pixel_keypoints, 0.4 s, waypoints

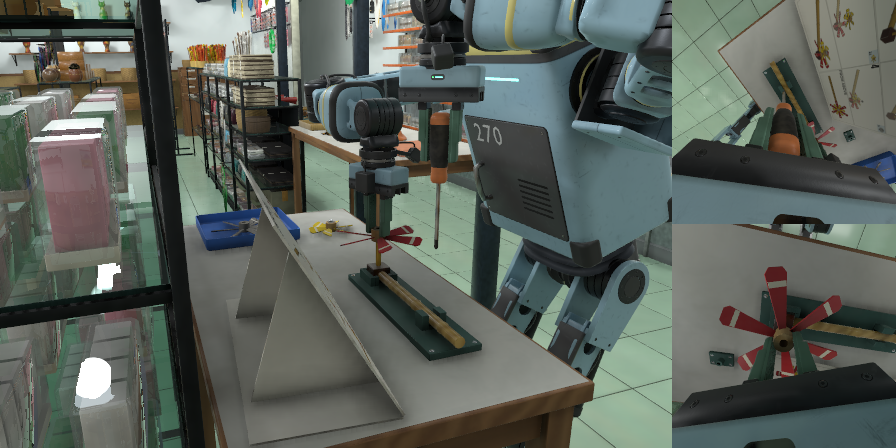R 80 8 1063, 2 96 28, 67 19 -71, 25. L 149 -103 804, 1 96 27, -91 -10 39, 29. Base. Camera 432, -2 -96 -29

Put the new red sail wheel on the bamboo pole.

R541418502537509494544512511 L605264500595392493608393507 B500500500
